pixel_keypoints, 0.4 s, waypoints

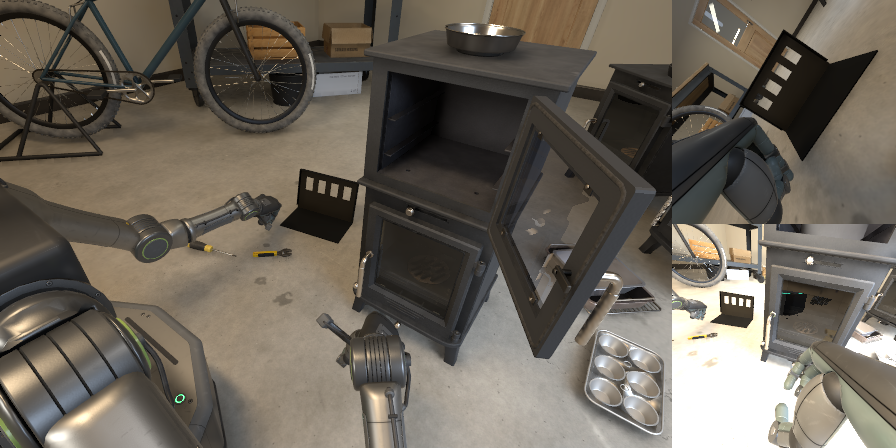R 33 258 762, -37 57 73, 59 -47 66, 11, tips 21 35 128, 21 76 130, 8 52 89, -12 48 78, -26 46 71. L -265 -11 1462, -18 50 85, -59 64 -50, 0, tips 25 -52 95, 21 -57 148, 7 -52 89, -12 -48 78, -27 -46 71. Camera 921, 3 -81 -59

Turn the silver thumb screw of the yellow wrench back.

R540651500511688503518677497t500500500i500500500m500500500r500500499l500500500 L432490456439521457442516455t499500500i500500500m500500500r500500500l500500500
